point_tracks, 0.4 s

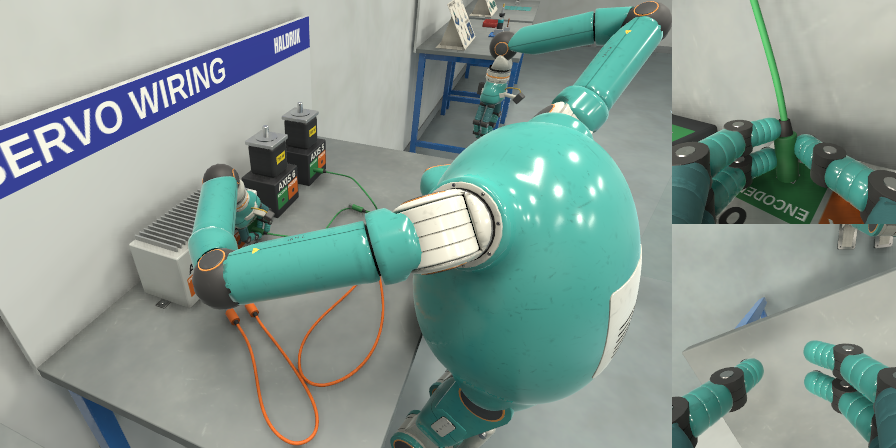R 430 -264 1269, -1 82 57, -67 42 -62, 27, tips 0 -22 145, 12 21 147, -12 21 147. L -192 15 1121, 20 45 87, -42 84 -33, 8, tips 0 15 145, 12 -10 146, -12 -11 147. Base. Camera 699, 0 -82 -57
0: (493.7, 89.4, 1.201)
1: (488.4, 128.7, 1.283)
2: (481.0, 133.4, 1.254)
3: (0.000, -0.022, 0.145)
4: (0.012, 0.021, 0.147)
5: (-0.012, 0.021, 0.147)
10: (241.3, 206.3, 1.016)
11: (256.8, 233.7, 1.116)
12: (262.1, 224.3, 1.126)
13: (0.000, 0.015, 0.145)
14: (0.012, -0.010, 0.146)
15: (-0.012, -0.011, 0.147)
base: (0.000, 0.000, 0.000)

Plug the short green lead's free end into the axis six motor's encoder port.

0: (492.7, 89.4, 1.202)
1: (487.6, 128.6, 1.284)
2: (480.2, 133.3, 1.256)
10: (242.1, 206.8, 1.014)
11: (257.6, 232.6, 1.116)
12: (261.4, 225.9, 1.123)
13: (0.000, -0.007, 0.134)
14: (0.012, 0.006, 0.139)
15: (-0.012, 0.007, 0.139)
